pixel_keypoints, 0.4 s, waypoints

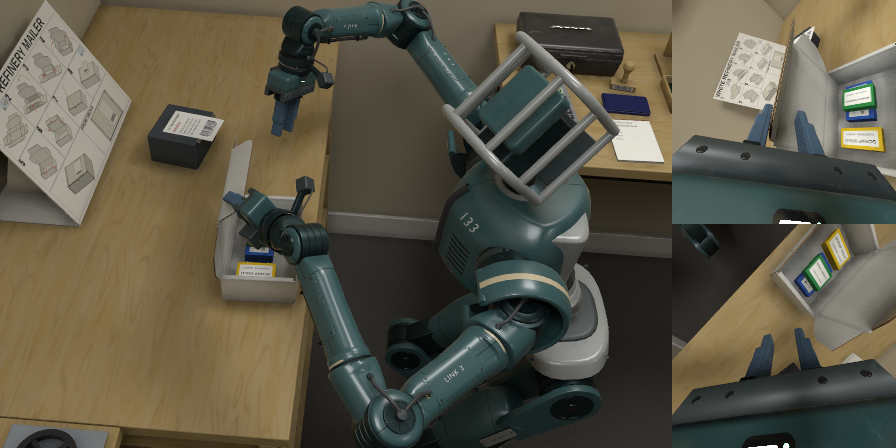R -107 -194 1589, -21 86 47, -49 32 -81, 30. L -172 -32 1389, -59 -30 75, 48 62 62, 32. Base. Camera 2050, 3 -69 -72

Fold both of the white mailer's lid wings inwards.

R445265499448350495427356495 L447509454425499464402470464 B500500500
